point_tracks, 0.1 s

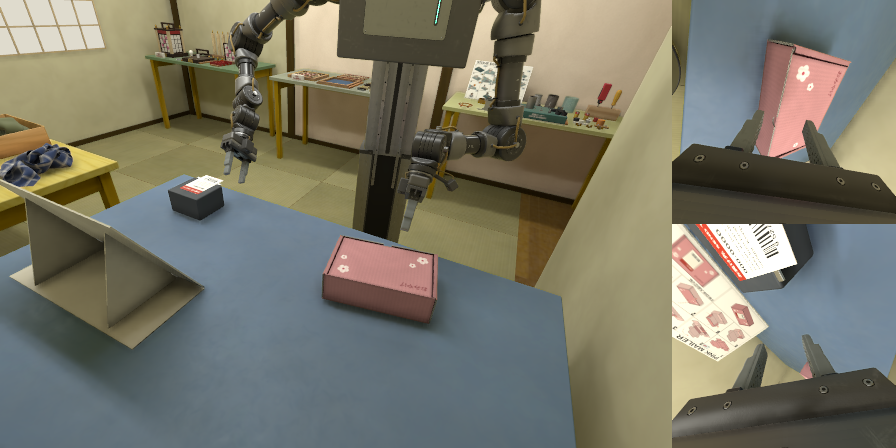R -313 -150 1037, -6 93 -35, 50 33 80, 50. L 176 5 848, -29 96 -1, -18 -7 -98, 55. Base. Camera 586, 6 -83 -55
0: (240.0, 141.3, 1.079)
1: (225.1, 169.1, 1.009)
2: (242.0, 179.2, 1.065)
10: (418.1, 179.3, 0.850)
11: (405.1, 223.8, 0.811)
12: (404.3, 225.7, 0.885)
base: (0.000, 0.000, 0.000)

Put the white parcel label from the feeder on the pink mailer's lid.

0: (230.8, 139.0, 1.118)
1: (217.7, 163.0, 1.037)
2: (231.8, 174.9, 1.096)
10: (418.1, 179.4, 0.849)
11: (405.2, 224.0, 0.811)
12: (404.3, 225.8, 0.885)
